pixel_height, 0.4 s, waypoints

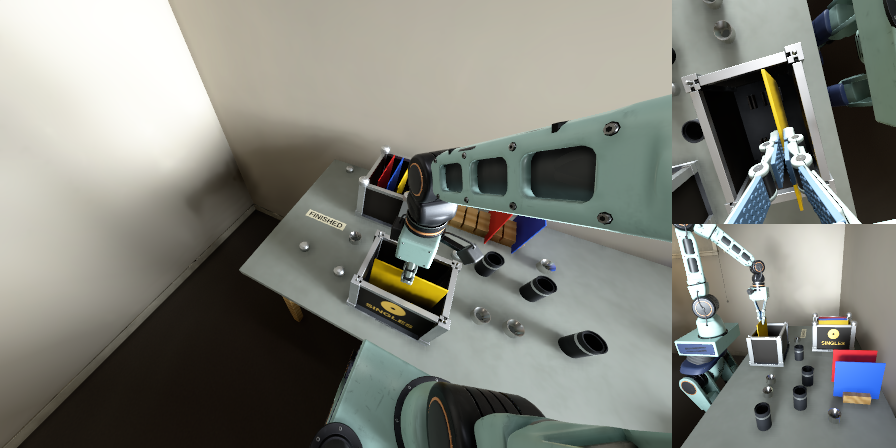R 166 476 223, 9 99 -5, -47 0 -88, 3. Base. Head 28 52. Camera 698, 0 79 62, 100 0 0

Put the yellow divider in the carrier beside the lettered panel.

R407275215501500500497 B500500500
